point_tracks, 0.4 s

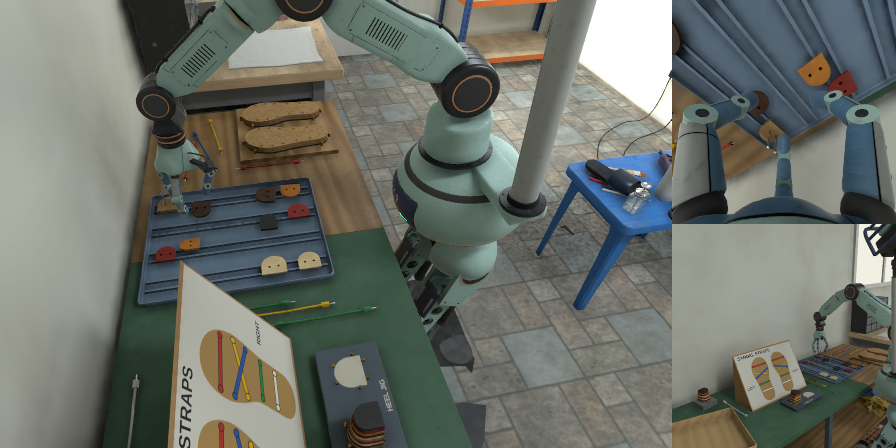R -342 -64 1065, 0 73 68, -85 36 -38, 67, tips 0 -41 147, 36 21 147, -36 21 147. Base. Camera 797, 0 -73 -69
0: (174.4, 152.1, 0.983)
1: (204.9, 189.2, 1.082)
2: (168.4, 202.0, 1.048)
3: (0.000, -0.041, 0.147)
4: (0.036, 0.021, 0.147)
5: (-0.036, 0.021, 0.147)
base: (0.000, 0.000, 0.000)

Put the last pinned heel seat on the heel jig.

0: (151.9, 137.0, 1.032)
1: (182.3, 173.1, 1.133)
2: (147.3, 185.7, 1.097)
